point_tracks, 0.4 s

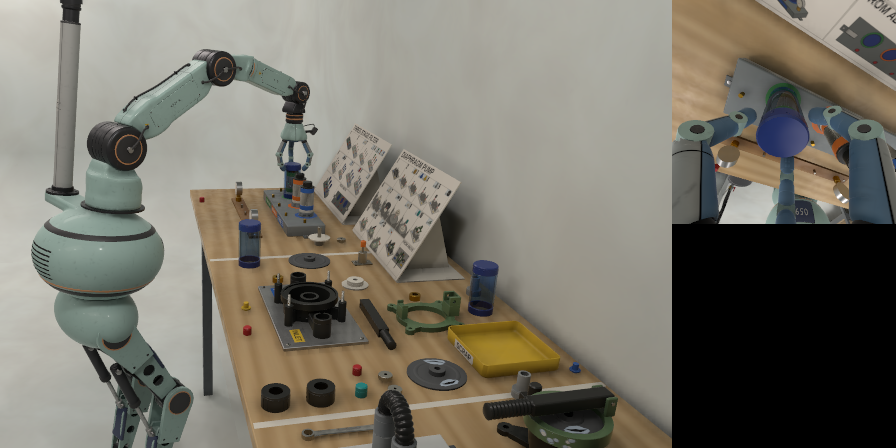R -149 -201 2256, -5 95 29, 20 30 -93, 68, tips 0 -43 146, 36 19 146, -34 25 146. Base. Camera 641, 5 -95 -30
0: (293.0, 130.1, 2.220)
1: (290.1, 162.0, 2.297)
2: (293.6, 167.6, 2.215)
3: (0.000, -0.043, 0.146)
4: (0.036, 0.019, 0.146)
5: (-0.034, 0.025, 0.146)
base: (0.000, 0.000, 0.000)

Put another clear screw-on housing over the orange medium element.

0: (293.0, 124.6, 2.212)
1: (289.8, 156.9, 2.288)
2: (293.9, 162.2, 2.206)
3: (0.000, -0.042, 0.147)
4: (0.036, 0.020, 0.147)
5: (-0.037, 0.021, 0.147)
